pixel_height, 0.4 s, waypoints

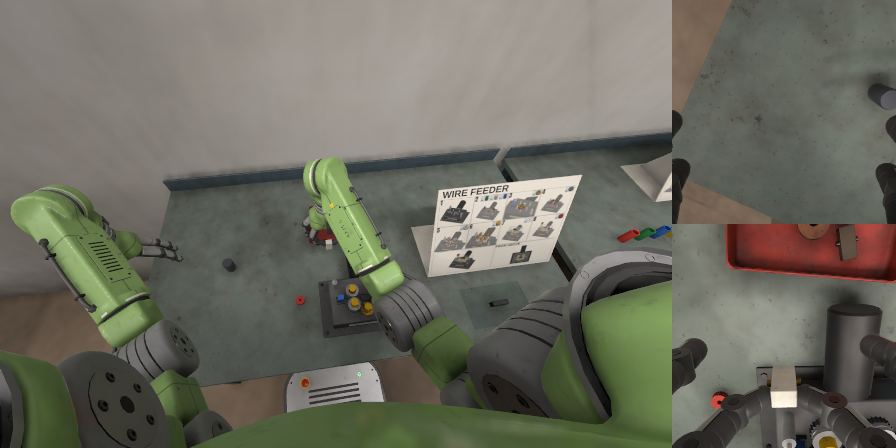R -21 668 373, 0 100 0, 99 0 13, 99, tips 18 -57 147, 18 57 147, -18 14 146, -18 -15 146. L -472 620 253, 0 100 0, 80 0 61, 126, tips 18 74 147, 18 -74 147, -18 -74 147, -18 74 147. Base. Head -8 58. Camera 825, 0 85 53, 100 0 0

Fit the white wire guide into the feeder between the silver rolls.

R328236157500500500501t500500500i500500500m500482492r500518492 L145268206500500500500 B407450498 E499499
